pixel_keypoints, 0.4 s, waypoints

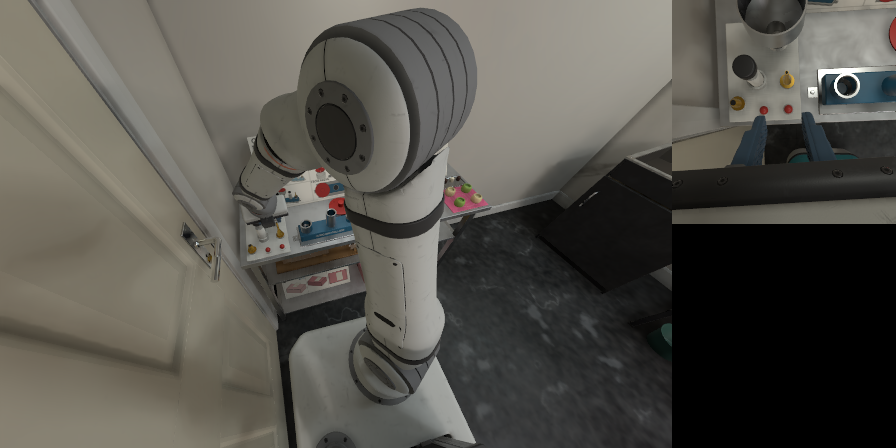R -199 -11 684, -13 27 95, 95 -25 20, 36. Camera 712, 0 -64 -77

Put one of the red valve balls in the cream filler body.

R428475506425497505443491505
